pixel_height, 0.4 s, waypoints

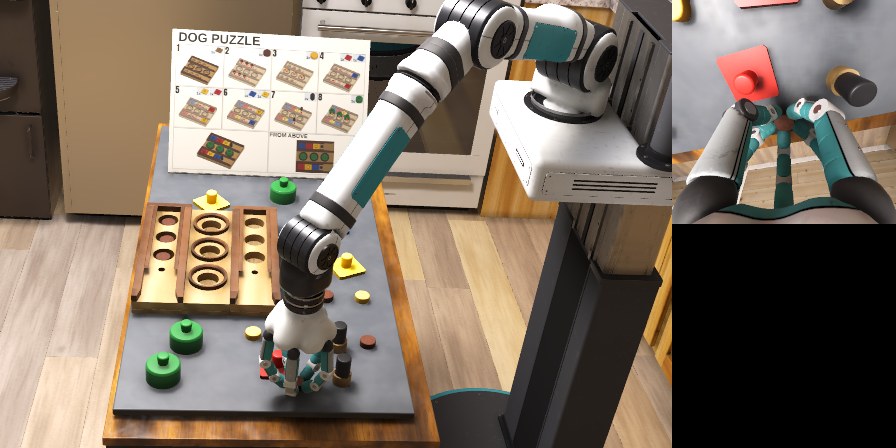R 30 987 1082, 0 100 0, 44 0 -90, 21, tips 0 -18 146, 18 -6 146, 11 15 146, -11 15 146, -17 -6 146. Base. Camera 1033, 5 54 84, 100 -9 0

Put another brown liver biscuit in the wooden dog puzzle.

R286322095500500500486t500506497i491503496m495493495r505493495l509503496 B500500500
